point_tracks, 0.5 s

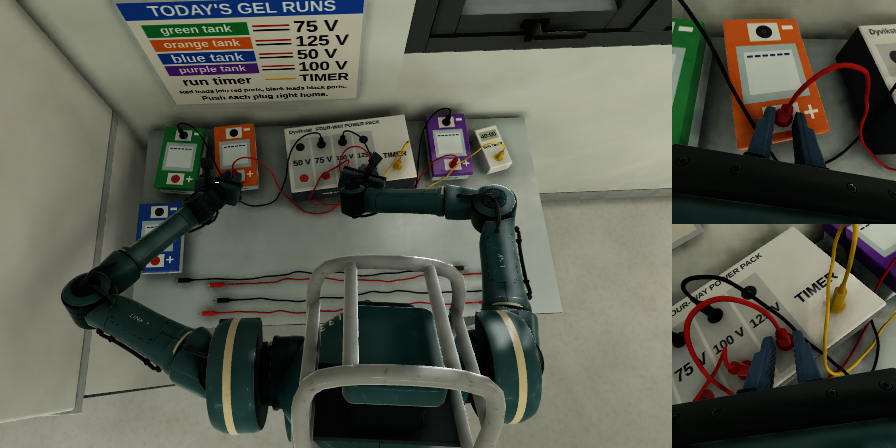R 87 -145 1180, 23 -43 87, 95 29 -10, 21. L -282 -130 1197, 17 -45 88, 97 24 -6, 21. Base. Camera 1193, 0 -30 -95
0: (359.4, 185.3, 1.075)
1: (360.0, 167.2, 1.182)
2: (374.6, 171.4, 1.178)
10: (213.7, 192.6, 1.092)
11: (238.9, 177.2, 1.196)
12: (224.7, 173.7, 1.199)
base: (0.000, 0.000, 0.000)

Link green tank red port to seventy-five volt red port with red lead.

0: (357.0, 185.2, 0.989)
1: (357.0, 173.8, 1.104)
2: (373.1, 174.3, 1.096)
10: (204.7, 190.0, 1.023)
11: (230.5, 182.8, 1.137)
12: (216.1, 176.4, 1.136)
